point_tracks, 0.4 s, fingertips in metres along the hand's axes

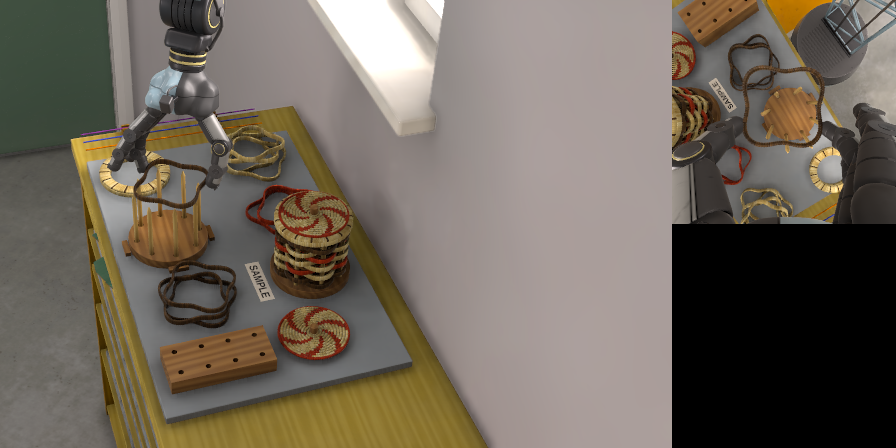R -268 -94 1825, -15 91 38, -96 -22 16, 102, tips 0 -65 176, 30 98 175, 0 60 178, -30 95 176. Base. Camera 1315, 7 -76 -65
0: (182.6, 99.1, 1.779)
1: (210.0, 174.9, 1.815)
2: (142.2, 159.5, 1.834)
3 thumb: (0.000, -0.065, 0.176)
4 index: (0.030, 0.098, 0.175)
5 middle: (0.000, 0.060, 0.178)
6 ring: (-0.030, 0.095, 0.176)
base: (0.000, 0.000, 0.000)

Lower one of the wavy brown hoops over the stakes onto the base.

0: (183.5, 101.4, 1.812)
1: (200.8, 176.7, 1.845)
2: (147.3, 157.7, 1.875)
3 thumb: (0.000, -0.053, 0.176)
5 middle: (0.000, 0.042, 0.177)
